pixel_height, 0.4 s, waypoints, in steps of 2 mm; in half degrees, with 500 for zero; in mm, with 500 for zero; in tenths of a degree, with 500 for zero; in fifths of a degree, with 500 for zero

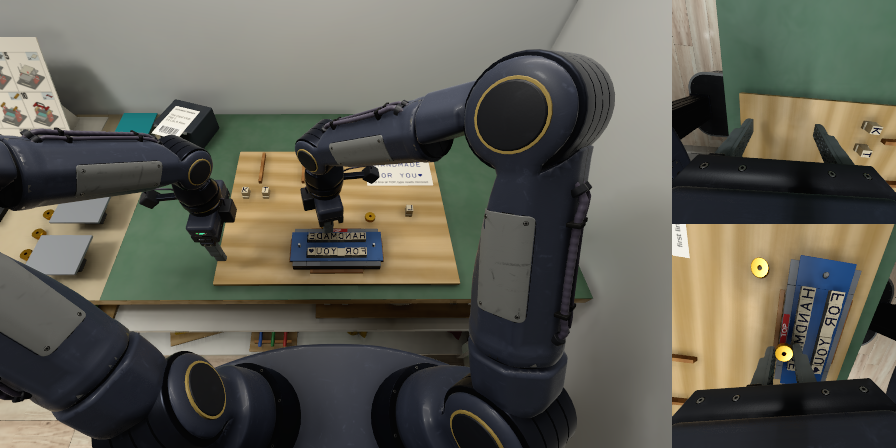R -20 604 389, 0 100 0, 23 0 -97, 24. L -233 599 348, 1 100 0, 0 0 100, 82. Base. Head 0 58. Camera 1496, 0 84 54, 100 0 0

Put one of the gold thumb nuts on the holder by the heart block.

R298237442500500500476 L211235450500500500500 B500500500
